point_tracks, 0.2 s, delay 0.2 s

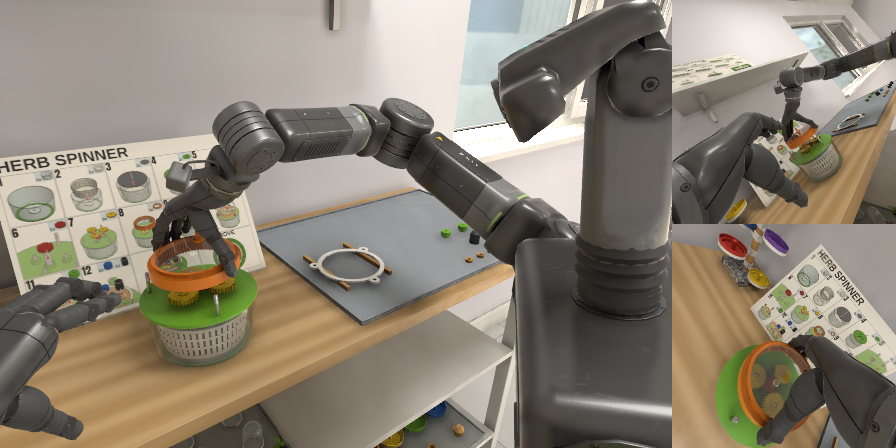R -213 55 659, -2 92 40, -88 -21 43, 96, tips 16 -25 117, 22 118 117, 4 117 119, -12 113 118, -29 108 100. L -231 128 408, 10 29 95, -12 95 -27, 96, tips 15 12 123, 21 -106 124, 4 -106 125, -13 -107 122, -28 -104 102. Base. Camera 467, 2 -91 -40
0: (184.5, 183.7, 0.611)
1: (223.2, 269.1, 0.634)
2: (166.3, 250.1, 0.684)
3: (0.016, -0.025, 0.117)
4: (0.022, 0.118, 0.117)
5: (0.004, 0.117, 0.119)
6: (-0.012, 0.113, 0.118)
7: (-0.029, 0.108, 0.100)
10: (-27.6, 362.7, 0.294)
11: (69.7, 427.4, 0.392)
12: (103.7, 298.1, 0.424)
13: (0.015, 0.012, 0.123)
14: (0.021, -0.106, 0.124)
15: (0.004, -0.106, 0.125)
16: (-0.013, -0.107, 0.122)
17: (-0.028, -0.104, 0.102)
base: (0.000, 0.000, 0.000)

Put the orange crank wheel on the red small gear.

0: (185.3, 183.5, 0.612)
1: (224.0, 268.8, 0.635)
2: (167.1, 249.9, 0.685)
3: (0.013, -0.016, 0.120)
4: (0.020, 0.101, 0.124)
5: (0.006, 0.108, 0.122)
6: (-0.011, 0.108, 0.119)
10: (-26.9, 362.4, 0.294)
11: (70.2, 427.0, 0.392)
12: (104.2, 297.8, 0.424)
